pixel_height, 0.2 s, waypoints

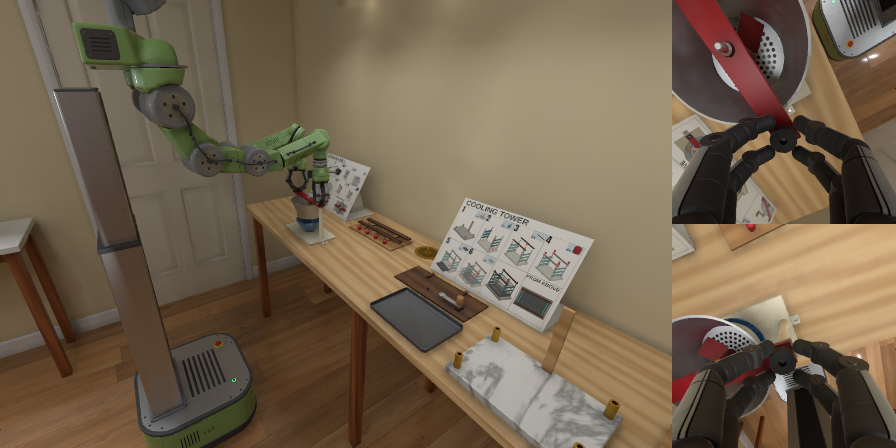R -64 471 1304, 0 100 0, 25 0 -97, 18, tips 18 -17 146, 18 17 147, -18 17 146, -18 -18 147. L -180 472 1480, 0 100 0, -100 0 -2, 17, tips 19 17 147, 18 -17 147, -18 -17 146, -18 17 147. Base. Camera 668, 0 41 91, 100 -1 0

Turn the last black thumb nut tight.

R319200196500441500501t500500500i500500500m500500500r500500500 L297187196500441500501i500500500m500500500r500500500 B500500500
